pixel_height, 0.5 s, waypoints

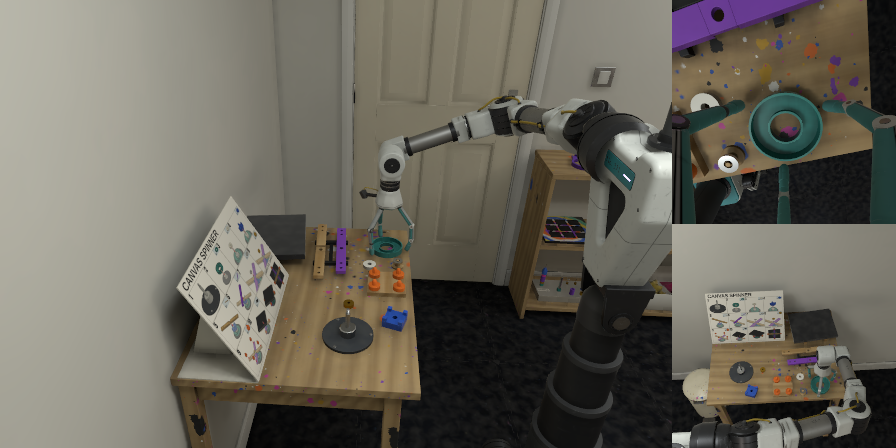R 160 878 1391, 0 100 0, 74 0 67, 118, tips 0 -66 199, 56 33 200, -57 33 200. Base. Camera 900, 0 50 87, 100 0 0

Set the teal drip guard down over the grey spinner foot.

R385245014500500500490t500506500i496497500m504498500 B500500500
